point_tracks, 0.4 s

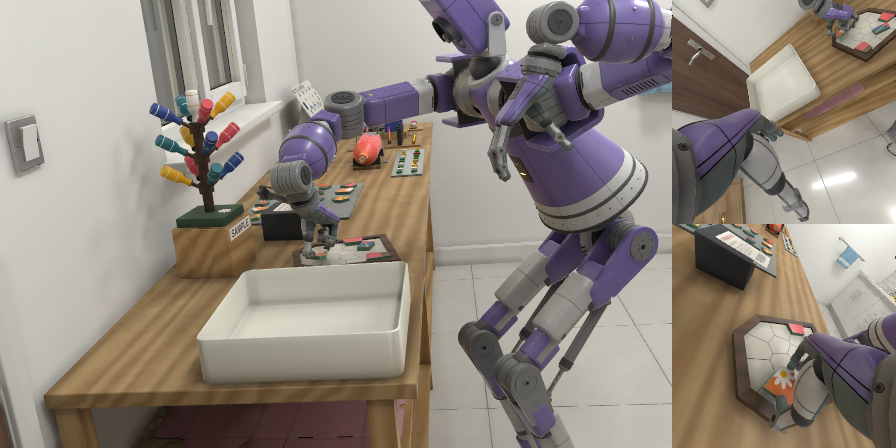R -36 72 1708, 6 98 20, 57 -20 80, 26, tips 16 19 107, 16 76 107, 6 45 62, -10 43 56. L 336 -111 1278, 41 90 14, 91 -41 -3, 96, tips 15 12 123, 21 -106 124, 4 -106 125, -12 -107 122. Base. Camera 560, -11 -96 -27
0: (315.8, 202.8, 1.684)
1: (313.1, 257.4, 1.689)
2: (325.1, 252.7, 1.727)
3: (0.016, 0.019, 0.107)
4: (0.016, 0.076, 0.107)
5: (0.006, 0.045, 0.062)
6: (-0.010, 0.043, 0.056)
10: (506.9, 92.0, 1.261)
11: (565.0, 143.6, 1.277)
12: (502.0, 171.7, 1.280)
13: (0.015, 0.012, 0.123)
14: (0.021, -0.106, 0.124)
15: (0.004, -0.106, 0.125)
16: (-0.012, -0.107, 0.122)
base: (0.000, 0.000, 0.000)

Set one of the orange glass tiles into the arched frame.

0: (316.2, 204.0, 1.685)
1: (315.2, 257.7, 1.696)
2: (323.2, 254.7, 1.721)
3: (0.016, 0.029, 0.104)
4: (0.017, 0.065, 0.104)
6: (-0.010, 0.042, 0.056)
10: (506.8, 91.9, 1.261)
11: (564.9, 143.6, 1.277)
12: (501.9, 171.7, 1.280)
